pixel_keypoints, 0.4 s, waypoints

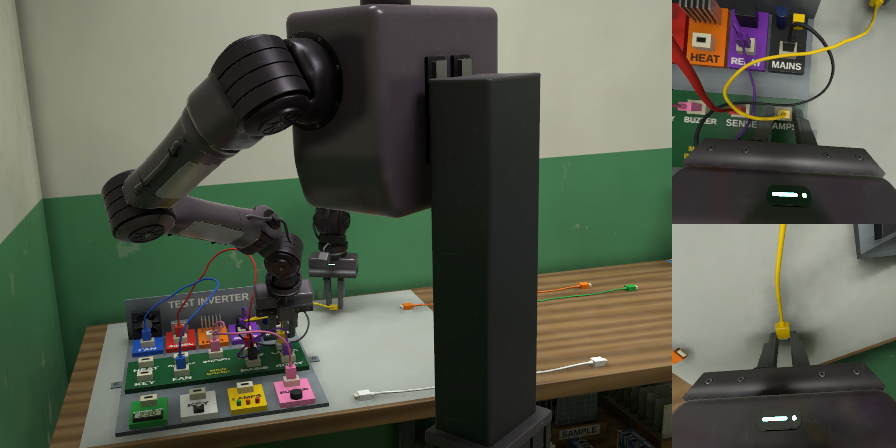R -3 187 1754, 3 95 31, -99 -2 15, 17. L -108 217 1492, -6 77 64, 98 -9 20, 28. Base. Camera 1442, -5 -97 -23

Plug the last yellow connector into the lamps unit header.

R497508483500585470491584469 L447552470460616473432621472 B500500500
